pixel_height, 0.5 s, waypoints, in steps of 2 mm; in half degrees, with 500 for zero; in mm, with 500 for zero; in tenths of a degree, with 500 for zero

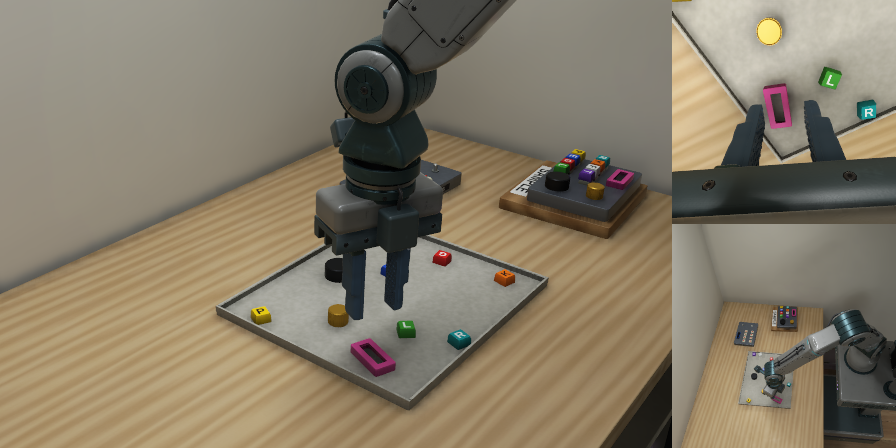R 47 434 691, 0 100 0, 89 0 45, 33. Base. Camera 1318, 1 45 89, 100 -2 0

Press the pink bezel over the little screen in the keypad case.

R373318436499493500500 B500500500
